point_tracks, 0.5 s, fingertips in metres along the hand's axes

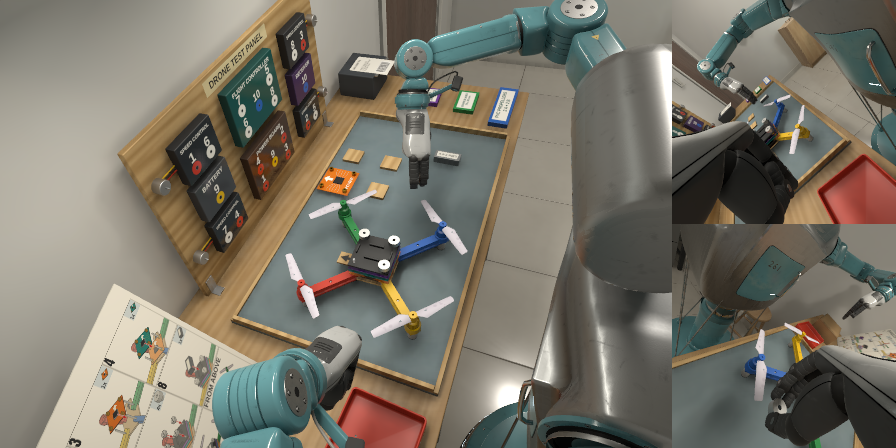R 167 -97 923, 11 65 75, -13 76 -64, 14, tips 15 33 124, 23 61 125, 6 62 125. L 11 212 608, 11 65 75, -39 72 -57, 0, tips 21 -44 80, 17 -47 124, 6 -43 74. Base. Camera 778, -11 -65 -75
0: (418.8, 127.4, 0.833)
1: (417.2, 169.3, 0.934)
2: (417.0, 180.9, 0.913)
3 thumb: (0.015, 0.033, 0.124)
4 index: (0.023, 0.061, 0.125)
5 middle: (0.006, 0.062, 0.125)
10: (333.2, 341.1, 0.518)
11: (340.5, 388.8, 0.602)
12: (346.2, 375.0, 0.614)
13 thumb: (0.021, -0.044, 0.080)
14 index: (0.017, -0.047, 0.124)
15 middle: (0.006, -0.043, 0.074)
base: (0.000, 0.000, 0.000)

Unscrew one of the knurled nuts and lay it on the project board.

0: (453.2, 100.7, 0.897)
1: (452.5, 145.9, 0.990)
2: (444.7, 149.4, 0.985)
3 thumb: (0.016, 0.042, 0.121)
4 index: (0.022, 0.055, 0.123)
5 middle: (0.006, 0.056, 0.123)
10: (333.4, 341.1, 0.517)
11: (340.5, 388.7, 0.602)
12: (346.3, 374.9, 0.613)
13 thumb: (0.022, -0.044, 0.080)
14 index: (0.017, -0.048, 0.125)
